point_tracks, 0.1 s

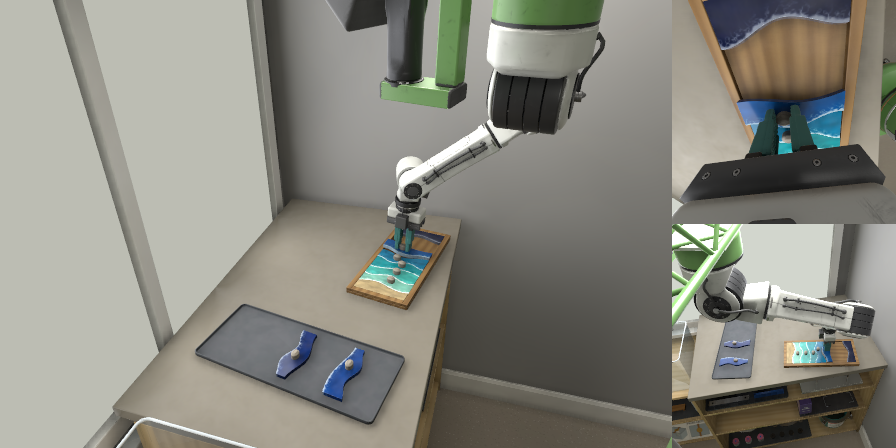R 193 59 1394, -1 85 52, 88 25 -39, 21. Base. Camera 802, -4 -86 -50
0: (406.2, 207.1, 1.331)
1: (395.8, 241.8, 1.402)
2: (409.1, 245.6, 1.386)
base: (0.000, 0.000, 0.000)

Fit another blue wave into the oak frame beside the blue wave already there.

0: (406.6, 208.1, 1.332)
1: (397.8, 243.2, 1.400)
2: (408.2, 246.2, 1.388)
